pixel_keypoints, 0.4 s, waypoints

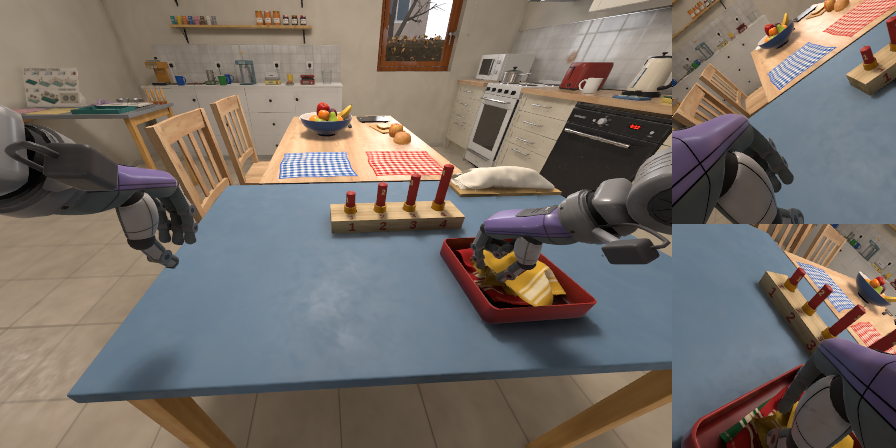R 265 77 395, 6 79 61, -54 -48 69, 9, tips 15 30 124, 15 64 125, 7 44 72, -10 40 66. L -205 29 299, -1 77 64, 6 64 -77, 25, tips 15 -27 124, 21 -67 125, 4 -67 125, -12 -67 122. Base. Camera 338, 0 -82 -57

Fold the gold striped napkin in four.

R688466475667565475646548485t500500500i500499500m500500502r500500500 L288401500332554494350512505t500500501i500499500m500500500r500500500 B500500500
